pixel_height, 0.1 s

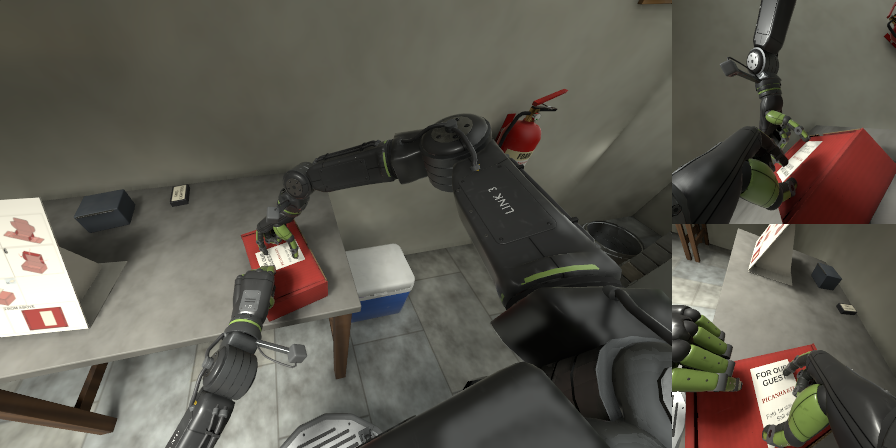R -146 526 411, 13 96 -24, -93 20 31, 50, tips 15 3 124, 18 92 125, 6 43 75, -10 40 66, -21 39 59. L -151 526 324, -3 73 68, -5 68 -73, 9, tips 16 -31 124, 15 -67 126, 6 -43 74, -10 -40 66, -21 -39 59. Base. Camera 624, 0 72 70, 100 0 0

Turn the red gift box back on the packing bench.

R290249090499500498505t500500500i498510498m500500500r500500500l499500500 L271282092499500500519t499520502i500500500m500500500r500500500l501501499
